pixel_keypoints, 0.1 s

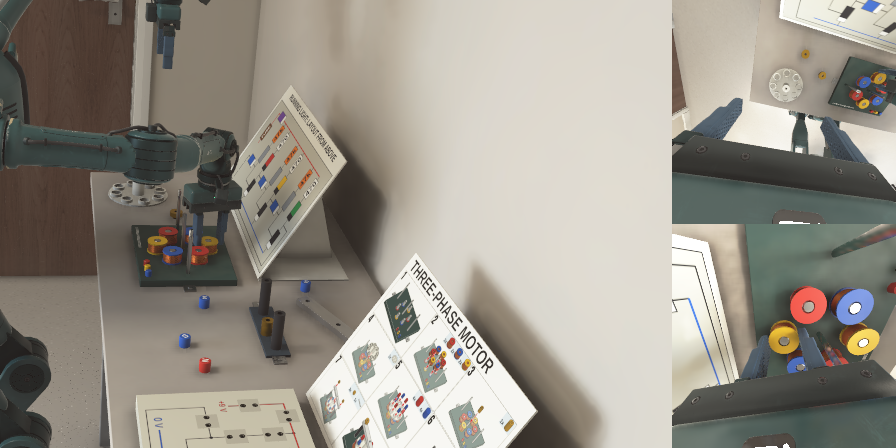R -263 31 1949, -14 90 40, -86 9 -50, 39. L -383 -376 2106, -13 90 41, 27 43 -86, 110. Base. Camera 896, 13 -90 -41

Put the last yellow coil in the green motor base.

R378442500389518502357524498 L332168500 B500500500
